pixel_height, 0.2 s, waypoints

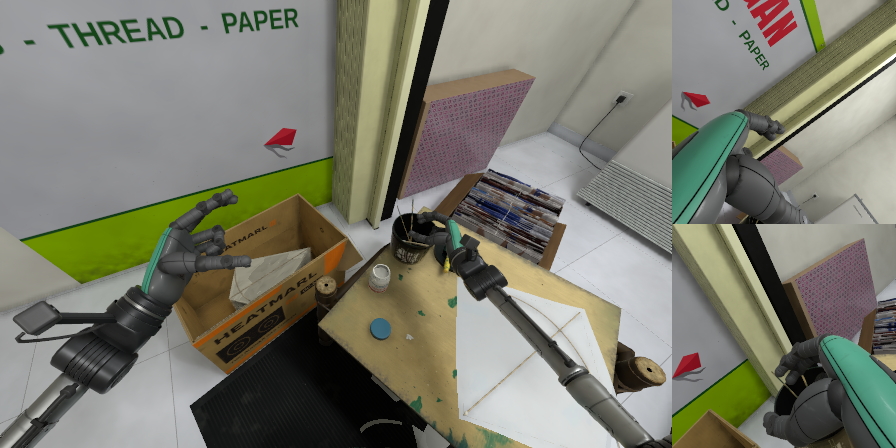R 236 534 470, -71 42 57, 56 -16 81, 40, tips 15 19 124, 24 74 125, 6 74 125, -10 40 66, -21 39 59. L -141 297 252, 92 -15 36, 38 14 -91, 96, tips 15 12 123, 23 -106 124, 6 -106 125, -10 -39 70, -22 -38 64. Camera 729, 2 75 66, 100 -3 0

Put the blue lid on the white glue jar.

R417226195500500500503t500497500i500503500m500504500r500500500l500500500 L234227431500501501500t500497501i500505501m500503500r500499495l501499496
